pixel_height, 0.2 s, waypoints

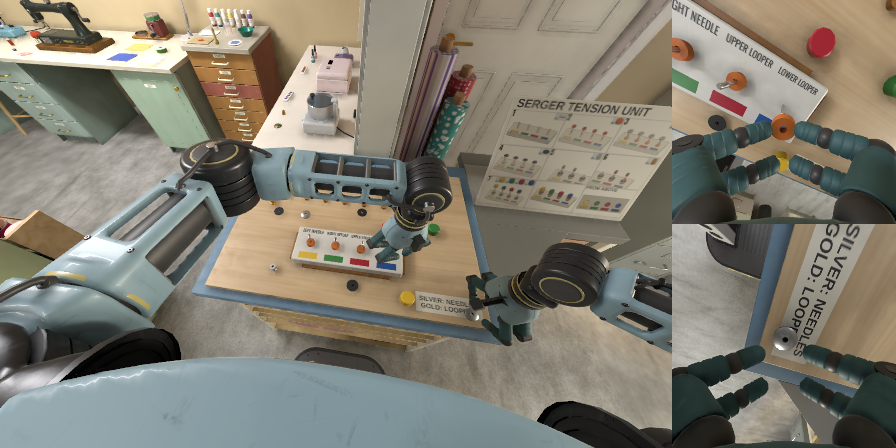R 326 521 118, 0 100 -1, -19 1 98, 31, tips 19 -24 109, 19 24 110, -19 23 109, -19 -23 109. L 136 471 240, 0 100 1, 93 0 36, 17, tips 19 16 109, 19 -17 109, -19 -11 106, -19 12 106. Base. Head 9 56. Camera 557, 0 83 56, 100 0 0

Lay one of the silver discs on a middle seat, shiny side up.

R481311031500500500501t500500500i500500500m500500500r500500500 L393251086500500500485t500497498i500505497m500500500r500500500 B500500500
